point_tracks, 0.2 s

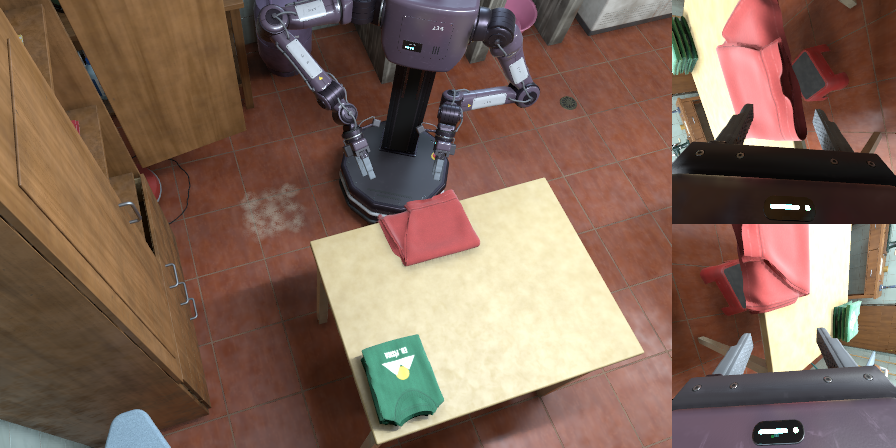R 105 -166 1856, 37 89 27, 21 20 -96, 80. L 348 -174 1956, -16 94 31, 11 -29 95, 75. Base. Camera 2505, 3 -46 -89
0: (353.6, 138.8, 1.824)
1: (362.8, 170.9, 1.904)
2: (370.9, 174.4, 1.808)
10: (442.5, 139.2, 1.919)
11: (434.2, 170.3, 2.001)
12: (435.7, 176.0, 1.911)
base: (0.000, 0.000, 0.000)

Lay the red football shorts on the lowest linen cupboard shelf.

0: (353.7, 138.9, 1.824)
1: (362.9, 170.9, 1.904)
2: (371.0, 174.5, 1.808)
10: (442.6, 139.4, 1.919)
11: (434.3, 170.5, 2.001)
12: (435.9, 176.2, 1.911)
